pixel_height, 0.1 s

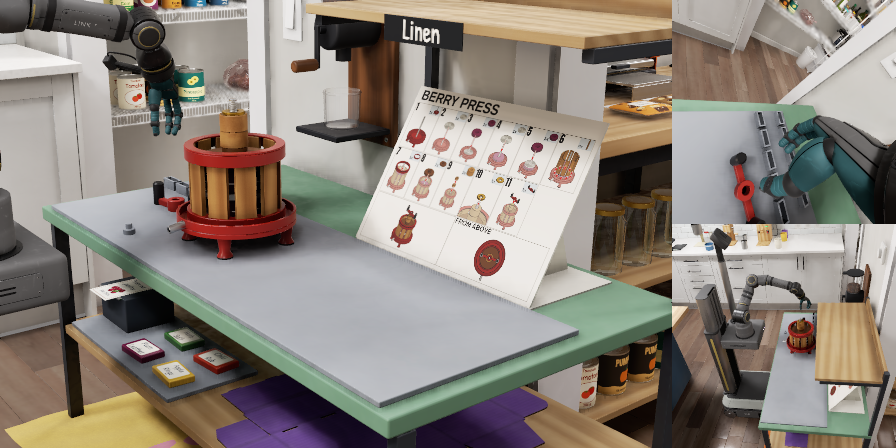R -336 395 1873, -5 99 -15, 30 16 94, 46, tips 13 10 104, 18 69 105, 4 69 106. Base. Camera 558, 0 30 95, 100 0 0

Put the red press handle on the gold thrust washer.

R166142139505524496501t500500500i500500500m500500500
